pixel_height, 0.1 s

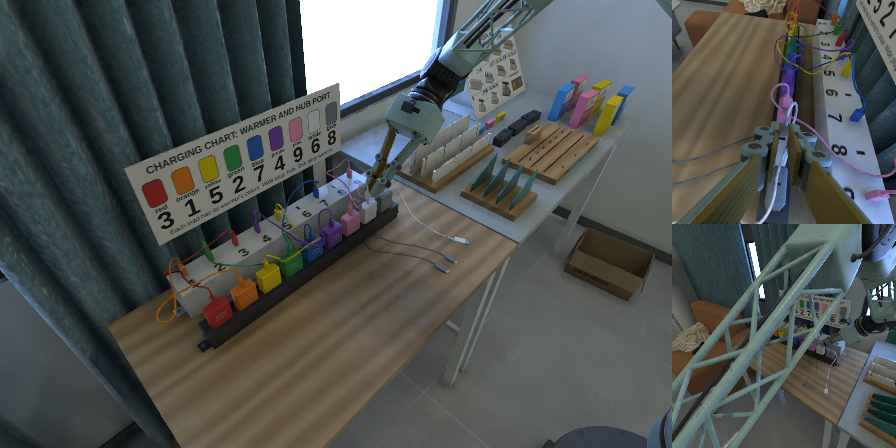R 86 601 820, -52 69 -51, -69 0 72, 11. Camera 744, -1 66 75, 100 2 0

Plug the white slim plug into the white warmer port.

R373187140500500500489
